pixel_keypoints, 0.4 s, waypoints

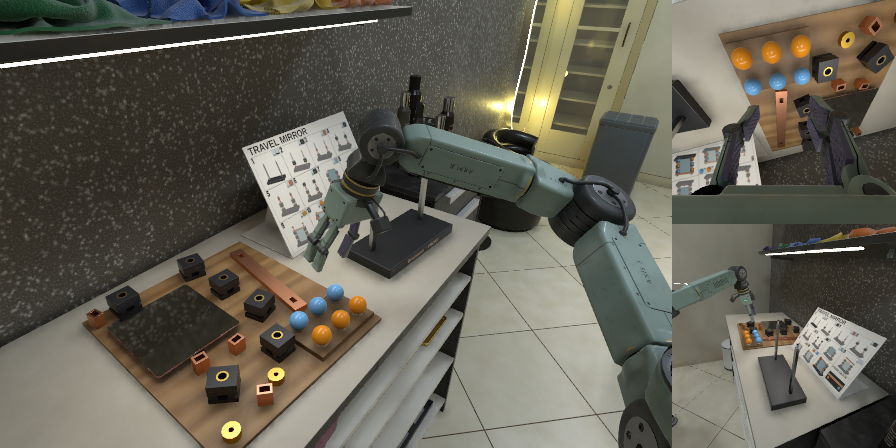R -11 54 791, -32 76 56, -73 18 -66, 62. Base. Camera 625, 1 -87 -50

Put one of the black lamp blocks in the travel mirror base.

R435497571435544579402565585 B500500500
